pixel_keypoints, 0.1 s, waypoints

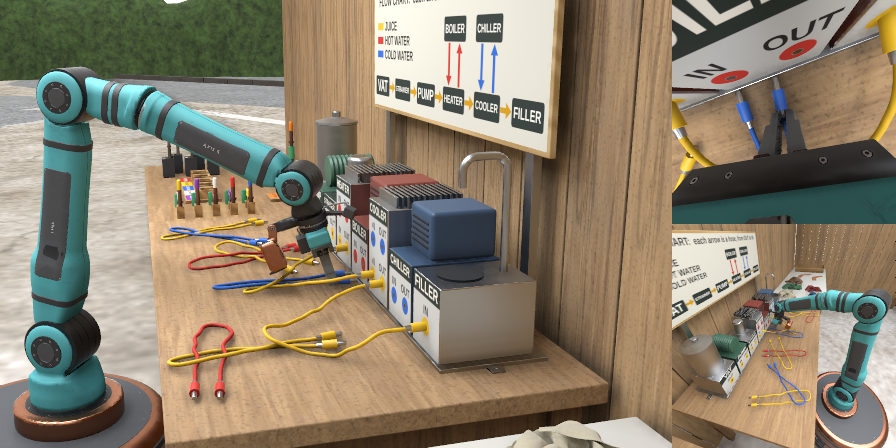R -10 118 1673, 30 91 27, 13 24 -96, 8. Base. Camera 536, -1 -97 -24

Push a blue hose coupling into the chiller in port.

R476479484493554482494558486 B500501500
